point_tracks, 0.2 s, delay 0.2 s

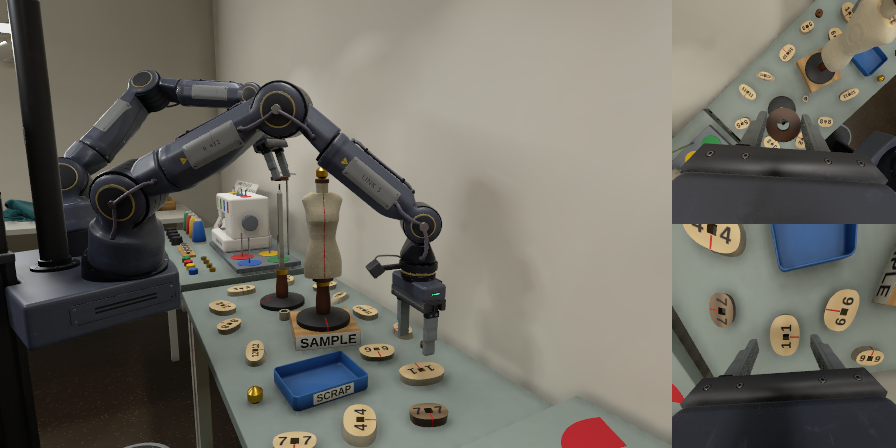R 151 217 763, 0 98 17, -38 -16 91, 75. L -152 -138 1115, 33 94 4, -35 16 -92, 49. Base. Camera 429, 0 -99 -17
0: (416.8, 276.4, 0.742)
1: (429.1, 348.3, 0.719)
2: (401.1, 327.2, 0.806)
10: (265.7, 132.1, 1.110)
11: (274.0, 174.0, 1.083)
12: (285.9, 172.7, 1.147)
base: (0.000, 0.000, 0.000)

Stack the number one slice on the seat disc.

0: (422.4, 294.1, 0.755)
1: (433.3, 365.7, 0.731)
2: (408.5, 342.7, 0.820)
10: (265.5, 132.0, 1.110)
11: (273.9, 173.9, 1.084)
12: (285.6, 172.7, 1.146)
